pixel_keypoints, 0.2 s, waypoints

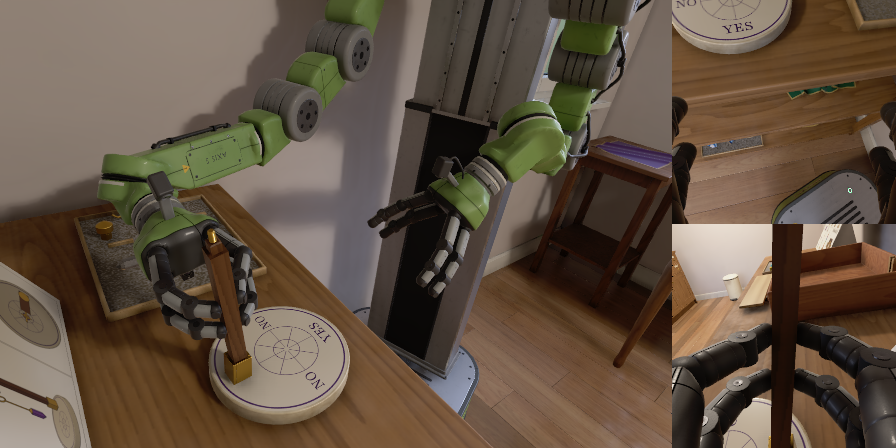R -109 86 419, 62 56 -54, -78 37 -51, 9, tips 19 -12 146, 18 13 146, -18 11 145, -18 -14 146. L 104 43 643, -71 69 11, -39 -53 75, 126, tips 18 74 147, 18 -74 147, -18 -74 147, -18 74 147. Camera 430, 10 -86 -49

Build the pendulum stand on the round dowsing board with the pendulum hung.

R341526506399621496381634506t500525485i500461474m500466479r500536480 L624459500544503500593586500
